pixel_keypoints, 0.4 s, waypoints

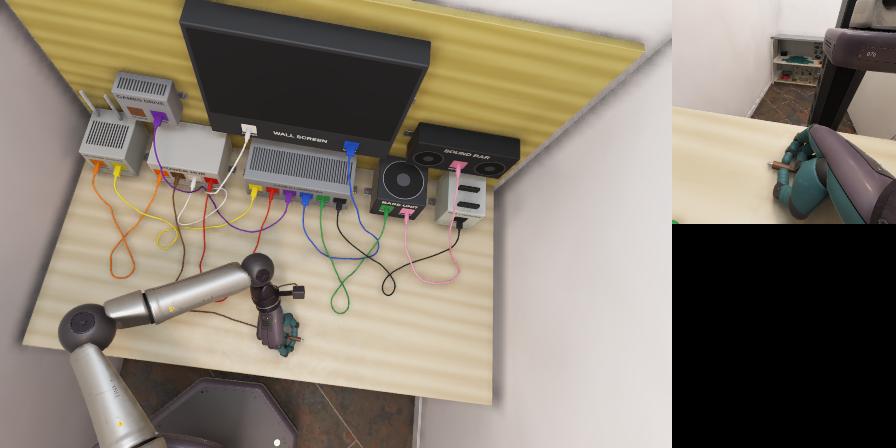R -104 293 1122, 43 41 80, -25 91 -33, 0, tips 18 36 106, 19 56 108, 6 44 67, -10 40 60, -21 39 54. Base. Camera 1158, 11 -31 -94

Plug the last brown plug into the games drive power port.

R432655495459662497456678494t502517490i503484489m500501496r500502497l500501497 B500500500
